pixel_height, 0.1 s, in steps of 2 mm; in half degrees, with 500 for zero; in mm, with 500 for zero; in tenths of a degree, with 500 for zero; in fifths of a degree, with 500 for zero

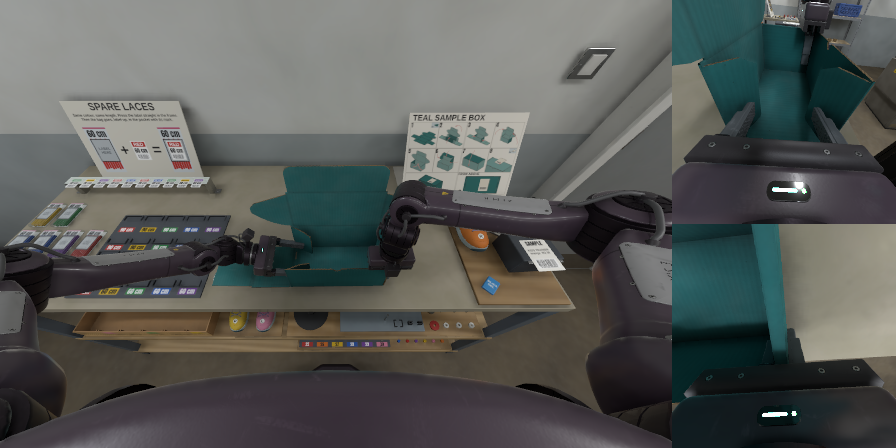R 139 600 281, 0 100 -1, 100 0 2, 9. L -111 597 330, 97 26 3, 3 0 -100, 82. Base. Head 0 52. Camera 1494, 0 79 61, 100 0 0

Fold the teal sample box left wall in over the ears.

R383275444499500500496 L298258449500500500498 B500500500
